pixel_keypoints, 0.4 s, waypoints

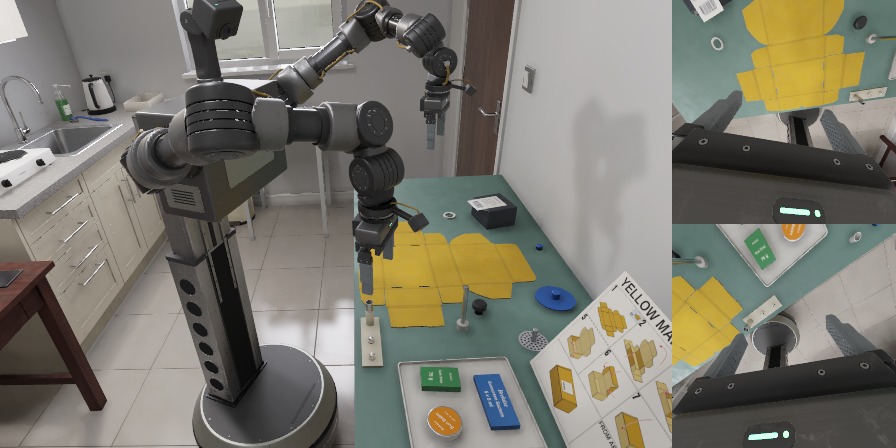R 83 90 855, 6 86 50, -41 48 -78, 110. L 283 -245 1240, 7 86 50, -41 48 -78, 110. Base. Camera 829, -7 -86 -50

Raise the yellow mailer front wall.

R540487500551541500529596500 L600307500592382500603360500 B500500614
